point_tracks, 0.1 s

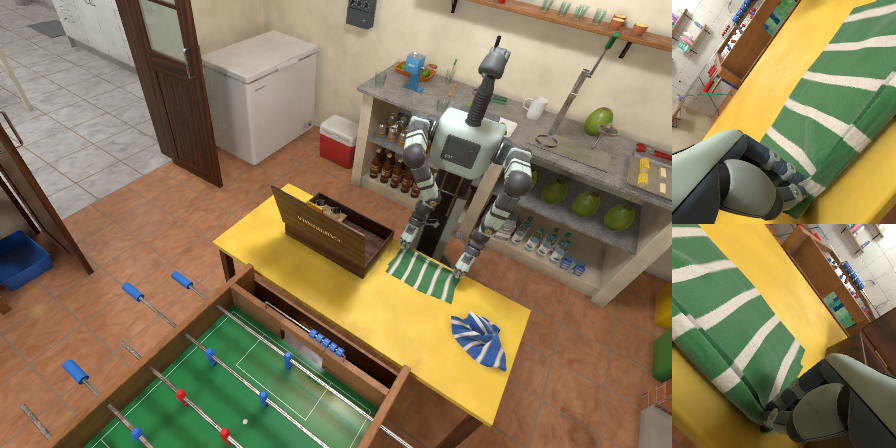R 323 108 1691, -8 69 72, -58 55 -60, 0, tips 12 31 105, 15 40 105, 3 42 105, -11 38 102. L 521 218 1603, -7 70 71, 59 -55 59, 0, tips 13 -32 105, 19 -43 106, 4 -42 105, -11 -39 103. Base. Camera 1281, 8 -70 -71
0: (411.7, 228.7, 1.605)
1: (406.6, 245.3, 1.697)
2: (404.6, 247.9, 1.685)
3: (0.012, 0.031, 0.105)
4: (0.015, 0.040, 0.105)
5: (0.003, 0.042, 0.105)
6: (-0.011, 0.038, 0.102)
10: (463.9, 255.7, 1.517)
11: (456.1, 271.9, 1.609)
12: (454.3, 274.8, 1.597)
13: (0.013, -0.032, 0.105)
14: (0.019, -0.043, 0.106)
15: (0.004, -0.042, 0.105)
16: (-0.011, -0.039, 0.103)
base: (0.000, 0.000, 0.000)

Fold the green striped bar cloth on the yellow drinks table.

0: (411.8, 229.2, 1.618)
1: (406.7, 245.7, 1.710)
2: (404.7, 248.2, 1.698)
3: (0.014, 0.050, 0.098)
4: (0.017, 0.032, 0.101)
5: (0.004, 0.038, 0.102)
6: (-0.010, 0.038, 0.102)
10: (463.8, 256.2, 1.530)
11: (456.1, 272.1, 1.621)
12: (454.3, 275.1, 1.609)
13: (0.015, -0.049, 0.098)
14: (0.017, -0.032, 0.101)
15: (0.004, -0.038, 0.103)
